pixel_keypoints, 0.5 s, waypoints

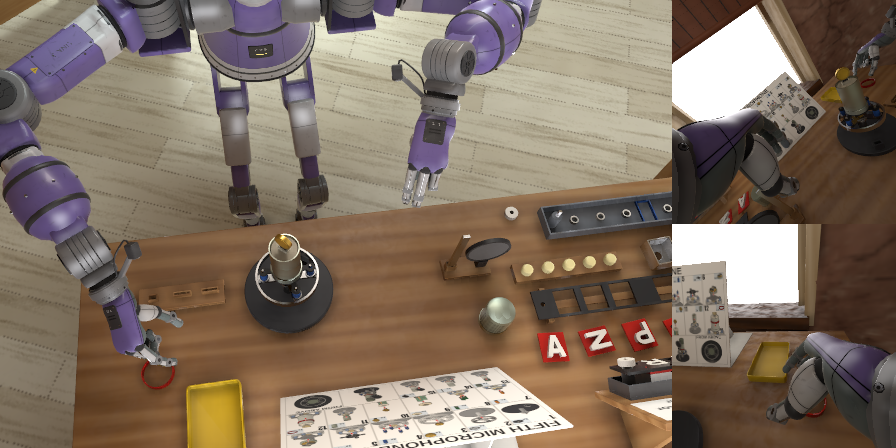R -292 211 1066, 59 39 71, -3 89 -46, 36, tips 15 11 125, 15 81 126, 6 44 72, -10 40 64. L 138 -67 1059, -7 63 77, 18 -75 63, 46, tips 15 -16 124, 24 -77 125, 6 -77 125, -10 -40 66. Base. Camera 1147, 3 -46 -89

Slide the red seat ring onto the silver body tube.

R254687551321685535311741530t500491499i500510499m501500502r500500501 L588367500578422502574465499t500500500i500499500m500500500r500500500 B500500500
